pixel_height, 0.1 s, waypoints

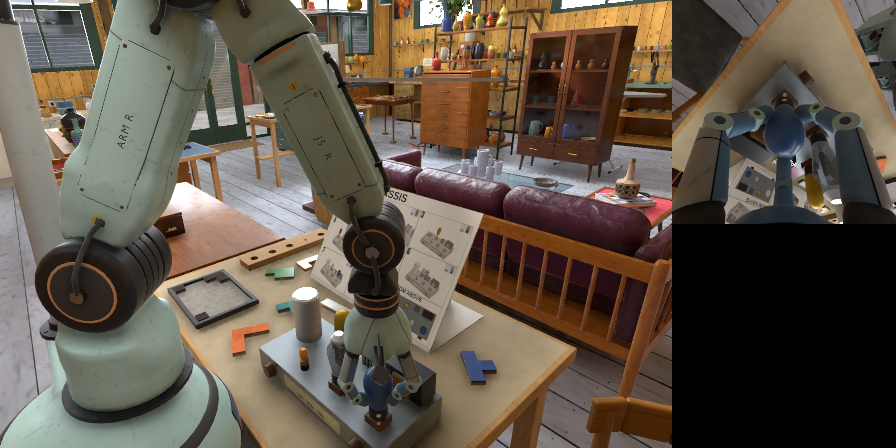R 40 454 453, 1 100 1, -84 0 55, 30, tips 0 -22 145, 20 11 145, -21 12 145. Base. Camera 565, -2 38 92, 100 5 0

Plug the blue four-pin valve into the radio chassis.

R378388115499500500485t500510496i487496494m517491491 B500500500
